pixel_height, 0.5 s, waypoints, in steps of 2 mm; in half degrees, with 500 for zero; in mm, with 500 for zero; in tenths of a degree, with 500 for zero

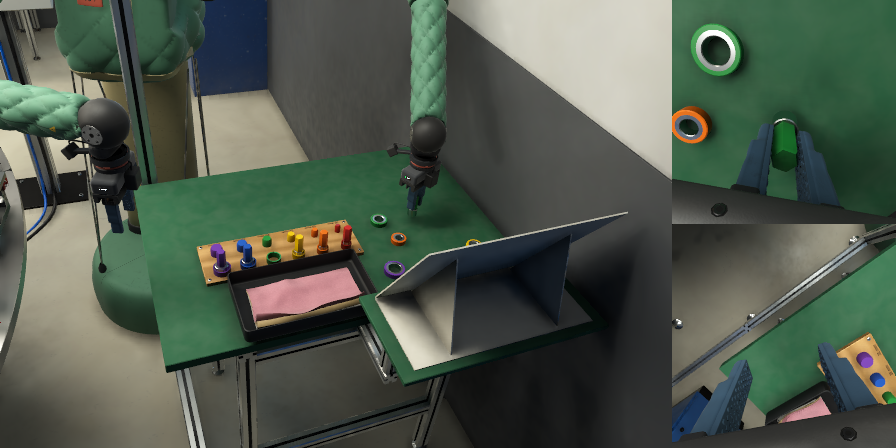R -366 760 893, 0 100 0, 5 0 100, 59. L 275 932 1213, 0 100 0, 68 0 74, 20. Base. Camera 1771, 5 64 76, 100 -7 0

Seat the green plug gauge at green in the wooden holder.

R122215506500501500500 L413184452500500501491 B500500500
